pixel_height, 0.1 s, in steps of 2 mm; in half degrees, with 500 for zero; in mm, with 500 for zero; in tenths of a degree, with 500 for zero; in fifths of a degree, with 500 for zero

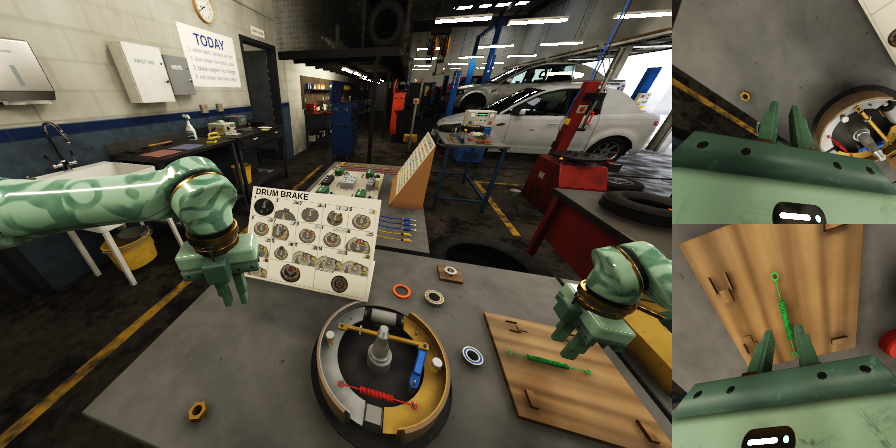R 476 454 274, 1 100 -1, -30 0 -95, 28. L -185 326 287, 0 100 1, 97 -1 23, 16. Base. Head 14 31. Camera 1395, 0 51 86, 100 0 0

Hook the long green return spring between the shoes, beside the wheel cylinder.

R559347464 L235296535 B500500500
